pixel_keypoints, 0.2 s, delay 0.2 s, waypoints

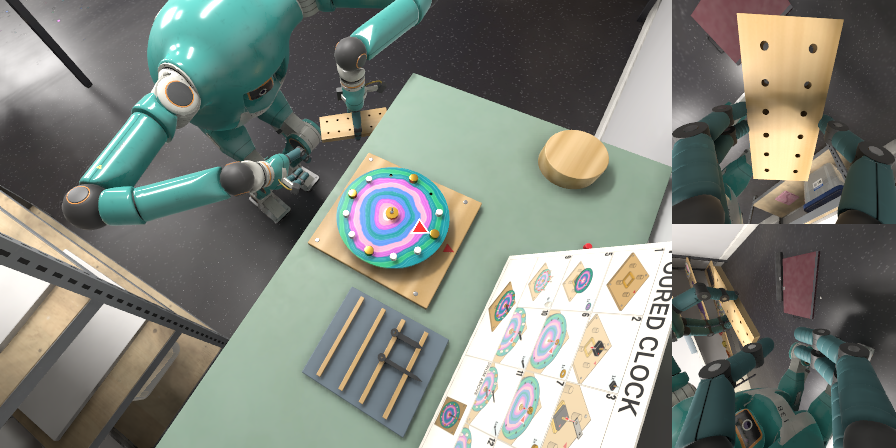R -84 -149 1031, 54 -23 81, -36 81 46, 22, tips 0 -20 145, 12 19 146, -12 19 147. L 55 -283 1095, 9 42 90, 10 90 -43, 73, tips 0 46 145, 12 -45 146, -12 -44 146. Base. Camera 1594, -10 -42 -90

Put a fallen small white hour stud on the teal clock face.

R432399451459410480448434462t500500500i500500500m500500500 L515295492511357499525327486t500458488i500535493m500535493 B500500500
